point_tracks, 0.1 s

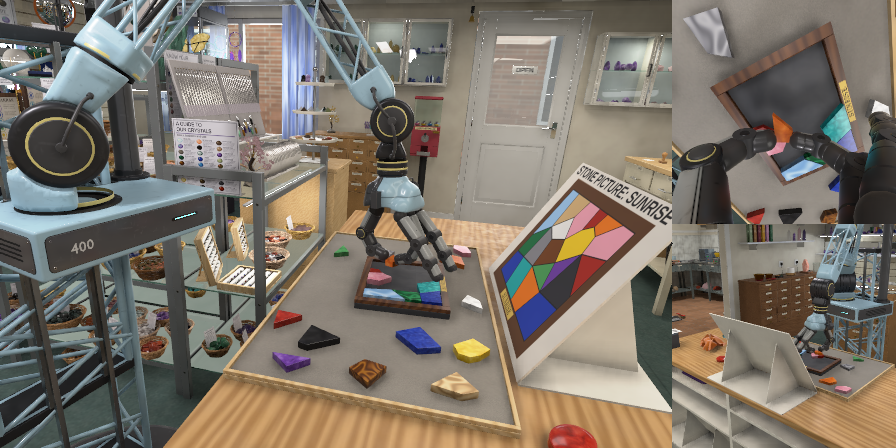R 114 75 849, 3 97 25, 77 14 -62, 15, tips 0 -21 158, 30 113 166, 0 17 160, -30 114 166. Camera 383, 4 -95 -30
0: (391.1, 202.0, 0.819)
1: (383.6, 257.9, 0.860)
2: (398.3, 261.2, 0.838)
3: (0.000, -0.021, 0.158)
4: (0.030, 0.113, 0.166)
5: (0.000, 0.017, 0.160)
6: (-0.030, 0.114, 0.166)

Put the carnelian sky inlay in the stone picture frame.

0: (382.2, 200.7, 0.836)
1: (377.7, 256.2, 0.871)
2: (386.9, 257.4, 0.863)
3: (0.000, -0.019, 0.157)
5: (0.000, 0.014, 0.159)
6: (-0.030, 0.115, 0.165)
